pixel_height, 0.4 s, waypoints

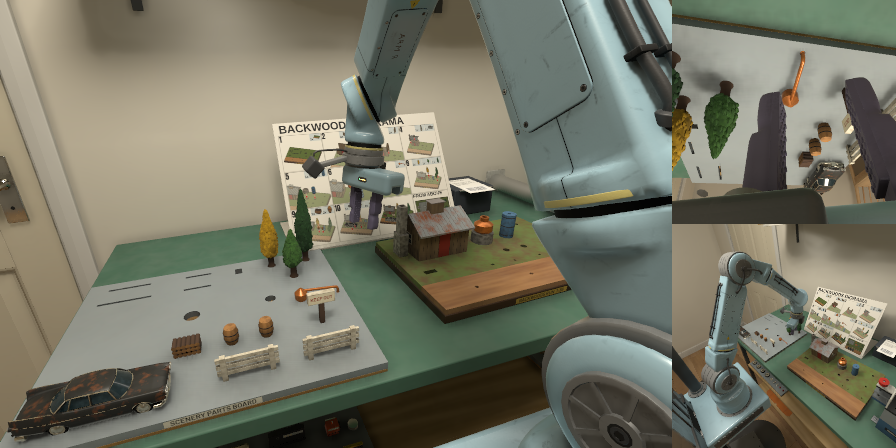R 29 231 581, -12 99 -11, 65 -1 -76, 33. Base. Camera 370, -1 39 92, 100 3 0

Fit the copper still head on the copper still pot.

R295268067501506499500
